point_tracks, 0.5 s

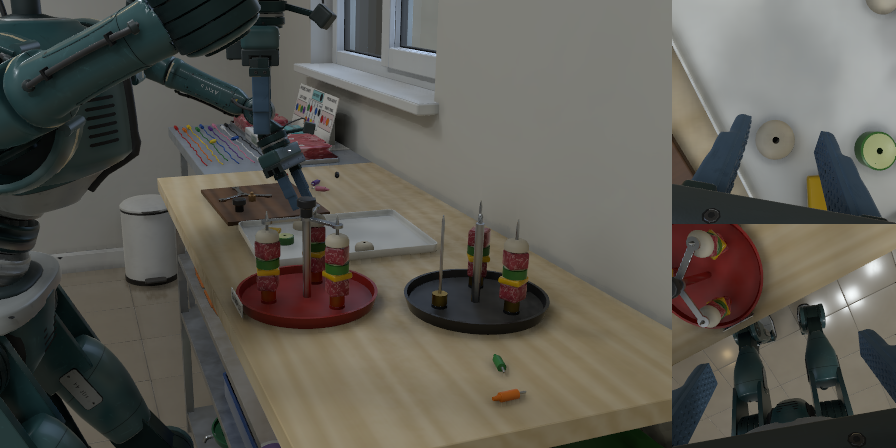R -99 -144 1016, -1 95 30, 7 30 -95, 110. L -74 -50 1606, 42 90 9, -38 27 -89, 50. Base. Camera 499, 0 -95 -30
0: (259.6, 24.3, 0.980)
1: (262.6, 108.8, 1.078)
2: (260.7, 124.5, 0.954)
10: (276.3, 148.4, 1.595)
11: (293.4, 203.6, 1.575)
12: (307.2, 195.7, 1.637)
base: (0.000, 0.000, 0.000)

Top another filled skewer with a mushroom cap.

0: (259.6, 24.4, 0.980)
1: (262.6, 108.8, 1.078)
2: (260.7, 124.6, 0.954)
10: (275.6, 154.2, 1.601)
11: (292.7, 209.4, 1.582)
12: (306.5, 201.1, 1.644)
